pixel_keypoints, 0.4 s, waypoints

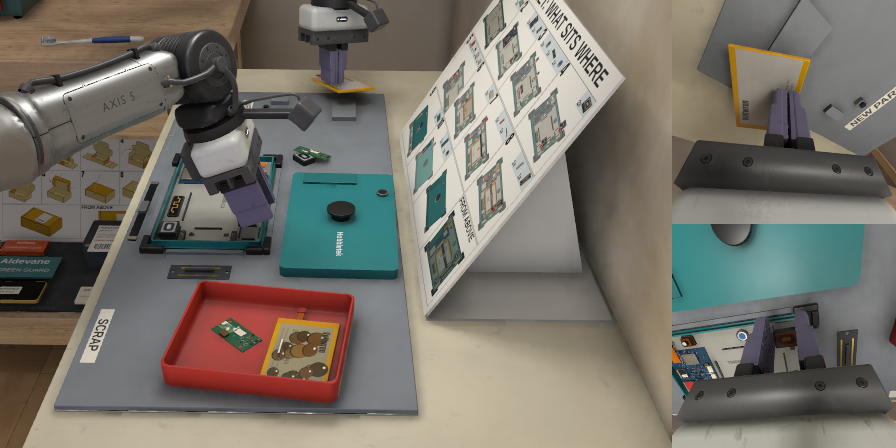R -92 -22 908, 34 80 50, 0 53 -85, 25. L -6 -234 1245, -2 93 38, -89 15 -43, 1. Base. Camera 518, 1 -85 -53

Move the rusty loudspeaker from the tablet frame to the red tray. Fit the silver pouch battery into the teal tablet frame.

R334401340389550337385566357 L450186388446315401456314398 B500500500
